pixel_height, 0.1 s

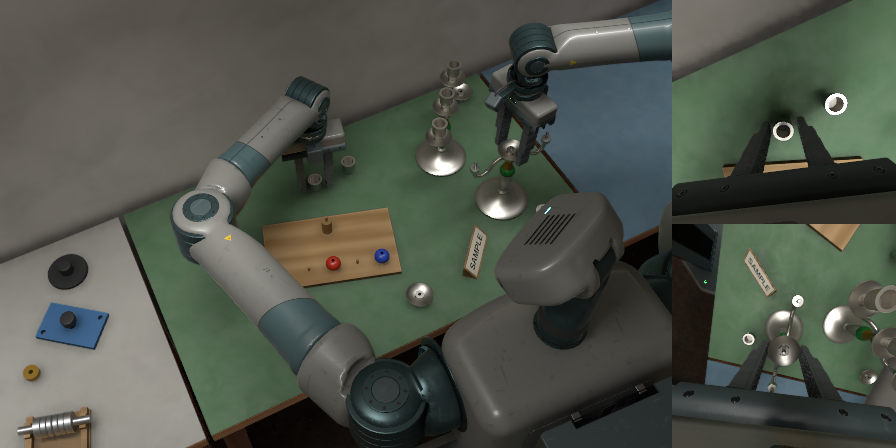R 285 1218 975, 0 100 0, -53 0 84, 52. L -106 1362 1012, 0 100 0, 98 0 21, 44. Base. Camera 1388, -4 83 55, 100 5 0

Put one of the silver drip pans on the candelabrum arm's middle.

R511147171500500500516 L315182027500500500460 B500500500
